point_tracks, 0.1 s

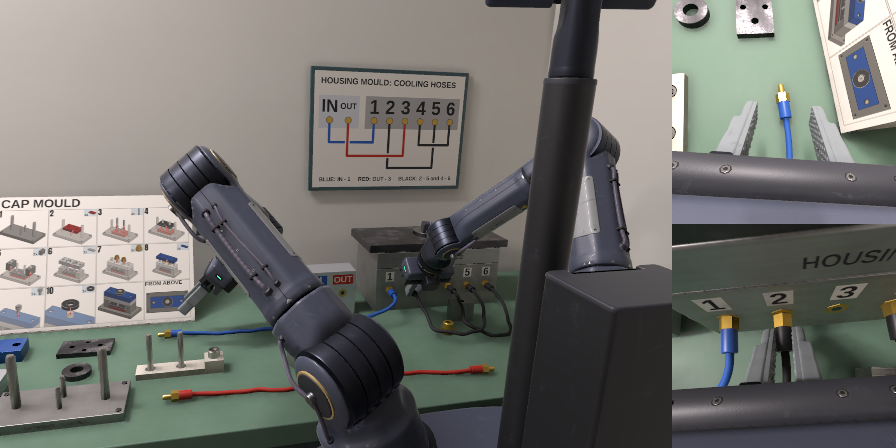R 188 160 1275, -19 58 80, 97 -2 25, 14. L -309 164 1108, -70 70 13, -6 -25 97, 48. Base. Camera 526, 4 -97 -25
0: (429.4, 263.6, 1.180)
1: (406.2, 289.6, 1.271)
2: (419.6, 288.8, 1.280)
10: (226.1, 262.1, 1.092)
11: (190.6, 295.2, 1.141)
12: (183.9, 308.1, 1.075)
base: (0.000, 0.000, 0.000)

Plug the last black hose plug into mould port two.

0: (427.6, 262.5, 1.190)
1: (407.4, 287.6, 1.284)
2: (415.2, 287.2, 1.289)
10: (226.1, 262.2, 1.093)
11: (190.7, 295.4, 1.142)
12: (183.9, 308.2, 1.076)
